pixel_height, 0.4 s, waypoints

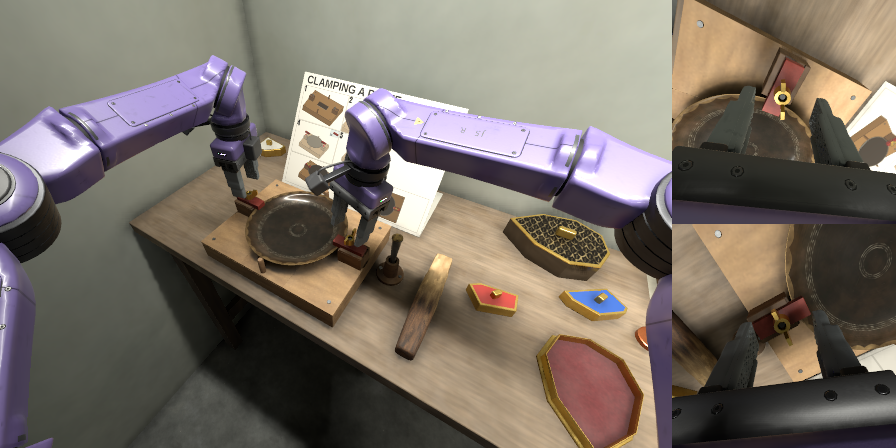R 26 411 388, -15 99 -1, -67 -9 74, 54. L -197 410 525, -3 100 5, 27 -4 96, 54. Base. Head 3 46. Camera 552, 0 72 70, 100 0 0

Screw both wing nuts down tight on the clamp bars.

R349229136504472484500 L246187126495483495500 B500500500
